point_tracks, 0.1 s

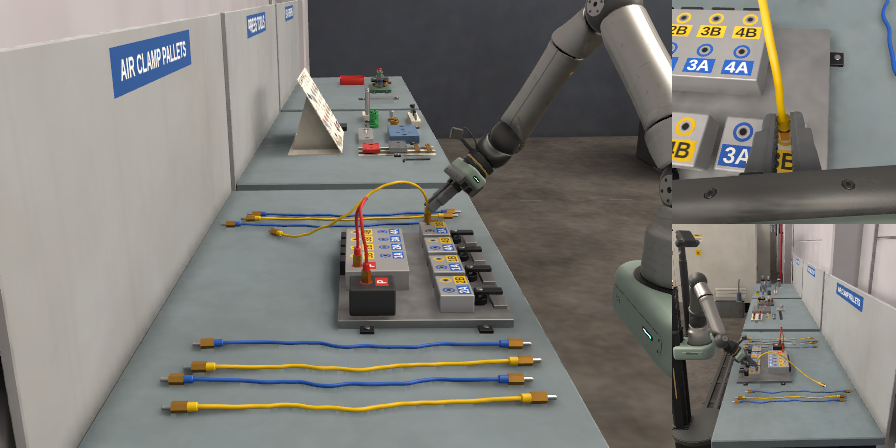R 213 -41 1651, -74 67 9, -15 -29 94, 10. Base. Camera 552, -2 -95 -30
0: (471.7, 168.1, 1.640)
1: (432.7, 206.3, 1.637)
2: (429.0, 202.6, 1.665)
base: (0.000, 0.000, 0.000)

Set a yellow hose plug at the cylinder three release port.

0: (471.4, 173.0, 1.643)
1: (432.3, 211.0, 1.646)
2: (429.9, 208.5, 1.664)
